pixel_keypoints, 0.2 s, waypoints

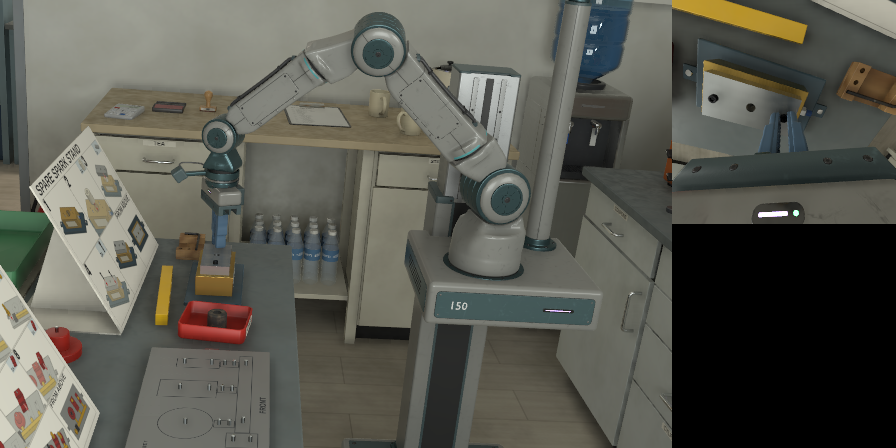R -239 33 1766, -9 94 34, -44 -34 83, 9. Base. Camera 734, 9 -94 -34

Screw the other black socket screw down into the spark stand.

R384439500381525501383520498 B500500500
